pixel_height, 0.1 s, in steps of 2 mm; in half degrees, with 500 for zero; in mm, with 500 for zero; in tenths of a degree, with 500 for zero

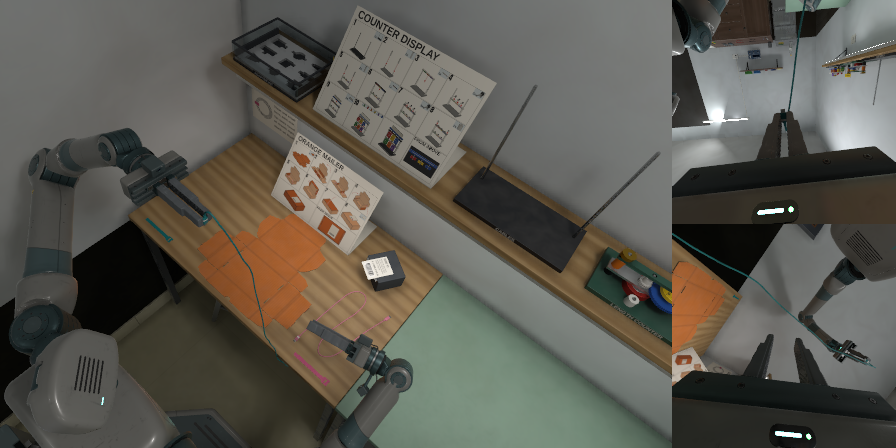R 65 1149 455, -88 -2 47, -21 -88 -43, 39. L -187 745 513, 77 1 -64, 64 7 76, 11. Base. Camera 2308, 9 82 57, 99 -11 0

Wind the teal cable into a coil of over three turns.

R311327570536499482500 L198198812500500500489 B500500500
